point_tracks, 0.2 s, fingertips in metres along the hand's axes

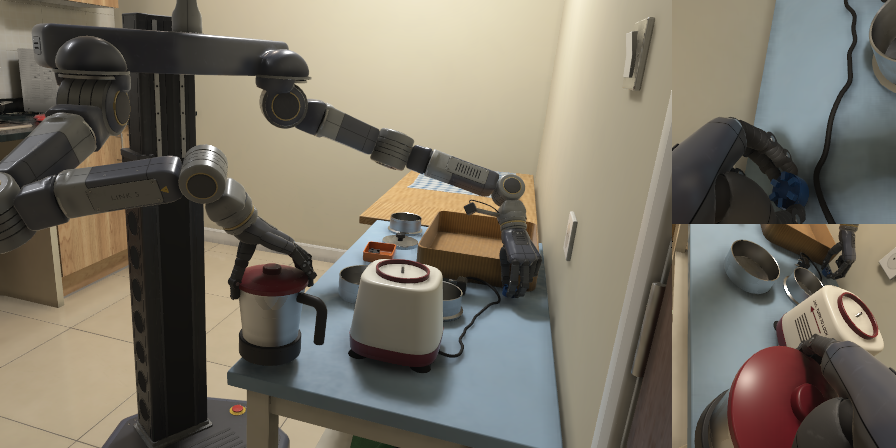R -119 106 918, -5 96 29, 82 -13 56, 96, tips 15 -10 122, 21 120 114, 4 117 118, -13 116 116, -28 113 96. L 405 151 1255, -5 96 29, -13 -30 95, 23, tips 15 -29 124, 24 -67 125, 6 -68 125, -10 -40 62, -21 -39 56. Base. Camera 516, 5 -96 -29
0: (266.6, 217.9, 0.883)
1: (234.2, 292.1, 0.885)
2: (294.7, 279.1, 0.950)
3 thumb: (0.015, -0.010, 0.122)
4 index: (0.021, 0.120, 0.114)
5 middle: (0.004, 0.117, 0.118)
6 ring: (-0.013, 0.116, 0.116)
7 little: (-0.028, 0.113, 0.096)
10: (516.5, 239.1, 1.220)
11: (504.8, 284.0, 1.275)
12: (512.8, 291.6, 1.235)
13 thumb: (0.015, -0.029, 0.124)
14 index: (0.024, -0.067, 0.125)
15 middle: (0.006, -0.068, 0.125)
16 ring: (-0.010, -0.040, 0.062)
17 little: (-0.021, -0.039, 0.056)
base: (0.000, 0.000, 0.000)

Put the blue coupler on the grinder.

0: (266.3, 217.1, 0.883)
1: (234.0, 291.4, 0.885)
2: (294.6, 278.3, 0.950)
3 thumb: (0.012, 0.029, 0.123)
4 index: (0.018, 0.099, 0.120)
5 middle: (0.005, 0.098, 0.121)
6 ring: (-0.010, 0.107, 0.119)
7 little: (-0.028, 0.114, 0.095)
10: (517.3, 227.5, 1.211)
11: (506.8, 274.5, 1.259)
12: (512.1, 279.4, 1.232)
13 thumb: (0.016, -0.046, 0.119)
14 index: (0.023, -0.058, 0.122)
15 middle: (0.006, -0.059, 0.122)
16 ring: (-0.010, -0.040, 0.059)
17 little: (-0.020, -0.040, 0.054)
